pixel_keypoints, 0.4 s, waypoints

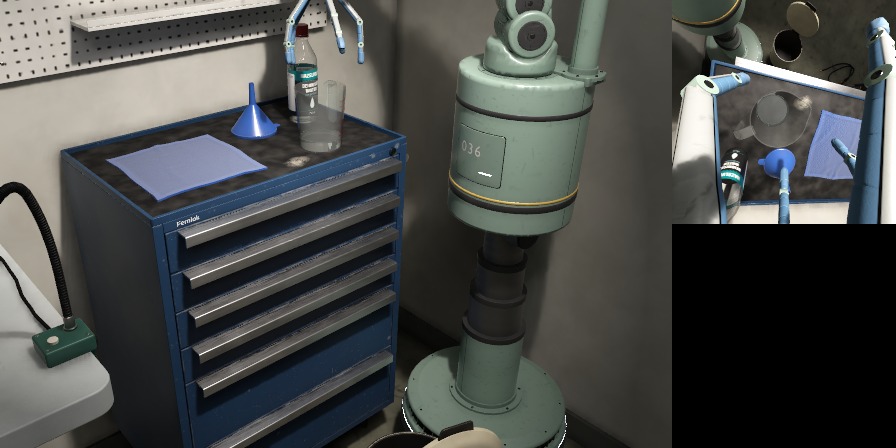R -31 -370 1550, 0 98 21, -100 0 1, 160, tips 0 -86 191, 138 -45 165, 50 69 192, -50 69 192, -138 -45 165. Camera 1561, 0 -88 -47

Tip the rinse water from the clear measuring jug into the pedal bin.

R485182506524265507448265506t500501501i500500500m500500500r500500500l500500500
